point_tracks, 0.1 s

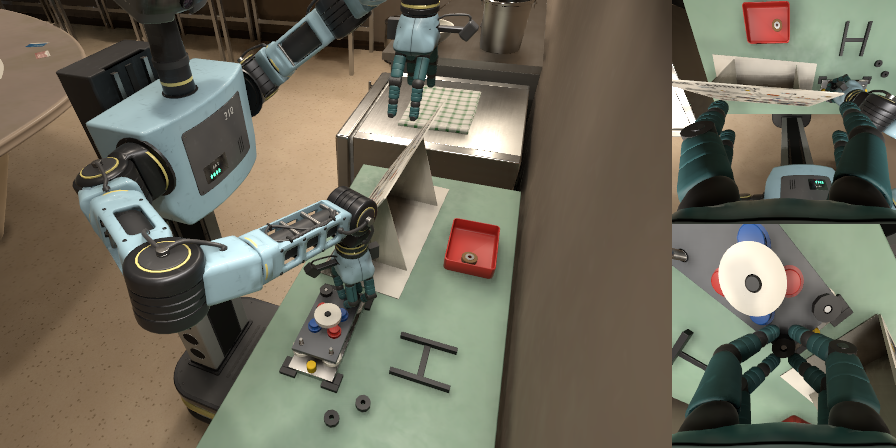R 34 142 841, 5 74 67, -40 -60 69, 8, tips 19 -12 131, 19 12 131, -19 12 131, -19 -12 131. L 135 -228 739, 4 74 67, -37 63 -68, 112, tips 19 66 131, 19 -66 131, -19 -66 131, -19 66 131. Base. Camera 729, -5 -74 -67
0: (350.9, 252.4, 0.761)
1: (355.2, 299.2, 0.831)
2: (349.2, 289.2, 0.850)
3: (0.019, -0.012, 0.131)
4: (0.019, 0.012, 0.131)
5: (-0.019, 0.012, 0.131)
6: (-0.019, -0.012, 0.131)
10: (417.7, 20.6, 0.659)
11: (402.1, 110.1, 0.694)
12: (420.4, 78.4, 0.784)
13: (0.019, 0.066, 0.131)
14: (0.019, -0.066, 0.131)
15: (-0.019, -0.066, 0.131)
16: (-0.019, 0.066, 0.131)
base: (0.000, 0.000, 0.000)

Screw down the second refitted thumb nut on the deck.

0: (351.5, 252.0, 0.760)
1: (358.9, 296.3, 0.835)
2: (346.4, 291.4, 0.846)
10: (417.7, 20.5, 0.659)
11: (402.0, 110.0, 0.694)
12: (420.4, 78.3, 0.783)
